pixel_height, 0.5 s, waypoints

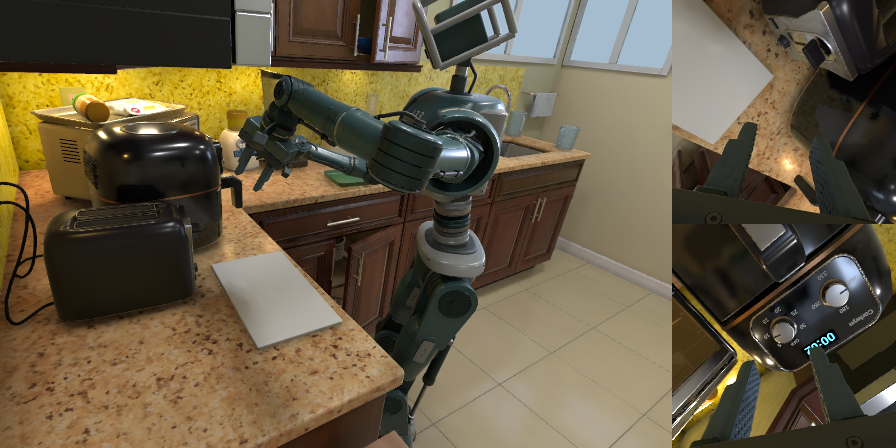R -263 340 1202, -79 -1 -62, 57 -40 -71, 41. L -163 286 822, -45 87 19, -79 -49 38, 43. Base. Camera 549, 3 42 91, 100 -8 0

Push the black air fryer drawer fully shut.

R243151208500500500500 L248177263500500500516 B500500500
